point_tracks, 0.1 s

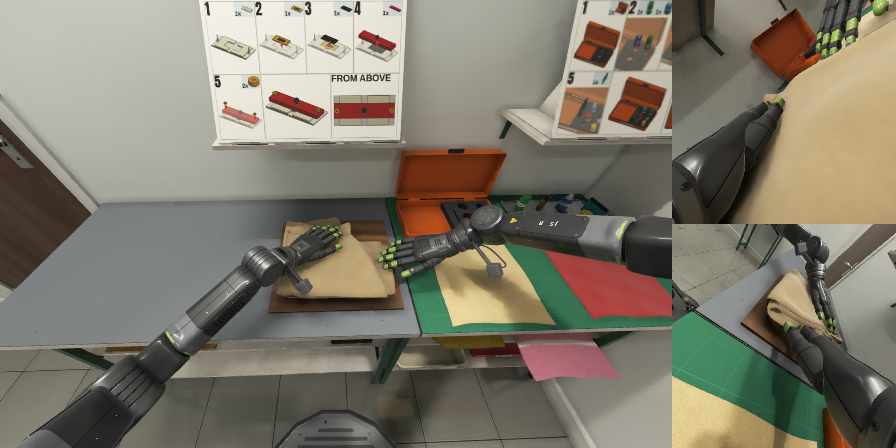R 225 131 670, -10 65 76, -99 -9 -5, 32, tips 55 104 74, 27 145 95, 4 157 98, -18 145 97, -40 123 85. L -45 109 725, 23 46 86, -58 77 -26, 30, tips 56 -104 74, 27 -144 97, 4 -154 102, -18 -145 97, -40 -123 85. Base. Head 0 41. Camera 582, 0 -71 -70
0: (433.6, 245.1, 0.579)
1: (425.2, 270.9, 0.671)
2: (406.9, 269.4, 0.669)
3: (0.055, 0.104, 0.074)
4: (0.027, 0.145, 0.095)
5: (0.004, 0.157, 0.098)
6: (-0.018, 0.145, 0.097)
7: (-0.040, 0.123, 0.085)
10: (306.8, 243.8, 0.621)
11: (314.8, 265.9, 0.718)
12: (324.9, 252.5, 0.731)
13: (0.056, -0.104, 0.074)
14: (0.027, -0.144, 0.097)
15: (0.004, -0.154, 0.102)
16: (-0.018, -0.145, 0.097)
17: (-0.040, -0.123, 0.085)
base: (0.000, 0.000, 0.000)
head: (-0.001, 0.721)

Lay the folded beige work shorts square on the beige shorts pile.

0: (431.6, 246.9, 0.584)
1: (422.3, 272.2, 0.674)
2: (409.4, 271.4, 0.673)
3: (0.056, 0.104, 0.074)
4: (0.027, 0.142, 0.098)
5: (0.004, 0.149, 0.107)
6: (-0.018, 0.144, 0.098)
10: (307.6, 244.5, 0.626)
11: (315.0, 266.9, 0.721)
12: (324.4, 254.5, 0.734)
13: (0.055, -0.104, 0.074)
14: (0.026, -0.142, 0.099)
15: (0.005, -0.149, 0.107)
16: (-0.018, -0.142, 0.101)
17: (-0.040, -0.123, 0.086)
head: (0.001, 0.721)
